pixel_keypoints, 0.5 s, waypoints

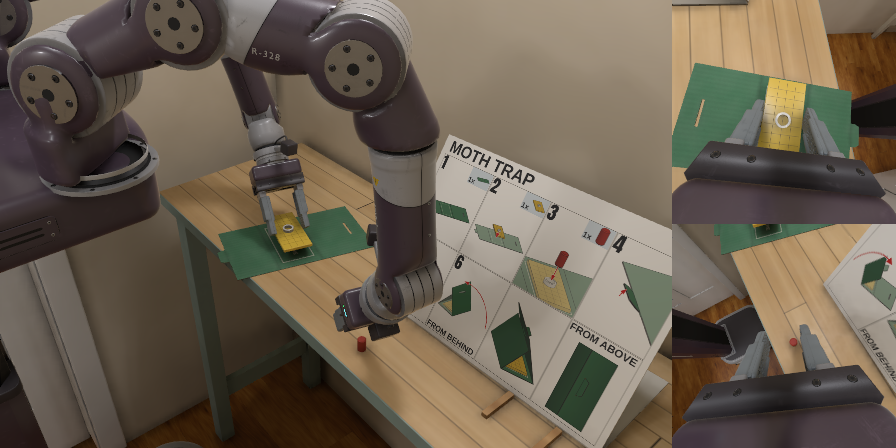R 32 138 909, -23 31 92, 93 -19 30, 44. L -92 3 1174, 24 97 -7, -93 21 -30, 55. Base. Camera 695, -1 -83 -55

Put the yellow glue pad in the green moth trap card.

R544613501 L437426514435519515468508512 B500500500
